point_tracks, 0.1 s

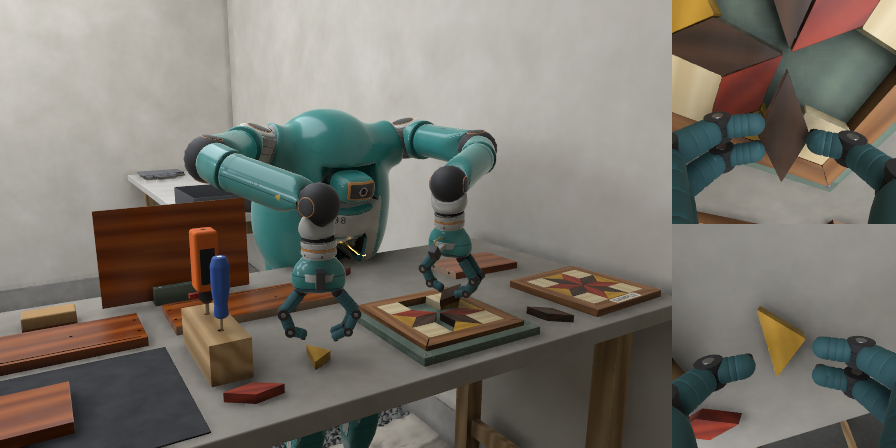R -29 197 947, 0 98 20, 100 -2 9, 40, tips 0 -29 130, 12 28 131, -12 28 131. L 238 144 1137, 8 95 31, -78 -13 61, 29, tips 0 25 130, 12 -21 131, -12 -21 131. Base. Camera 432, -1 -98 -21
0: (317.9, 270.5, 0.922)
1: (300.7, 337.9, 0.944)
2: (335.6, 336.7, 0.949)
3: (0.000, -0.029, 0.130)
4: (0.012, 0.028, 0.131)
5: (-0.012, 0.028, 0.131)
10: (448.8, 238.0, 1.099)
11: (439.2, 289.8, 1.152)
12: (460.7, 294.7, 1.122)
13: (0.000, 0.025, 0.130)
14: (0.012, -0.021, 0.131)
15: (-0.012, -0.021, 0.131)
base: (0.000, 0.000, 0.000)

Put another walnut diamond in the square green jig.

0: (316.5, 271.6, 0.923)
1: (299.7, 340.2, 0.940)
2: (333.9, 336.7, 0.954)
3: (0.000, -0.030, 0.129)
10: (448.8, 237.7, 1.100)
11: (442.3, 290.3, 1.147)
12: (457.3, 293.7, 1.127)
13: (0.000, 0.011, 0.122)
14: (0.012, -0.011, 0.126)
15: (-0.012, -0.011, 0.126)
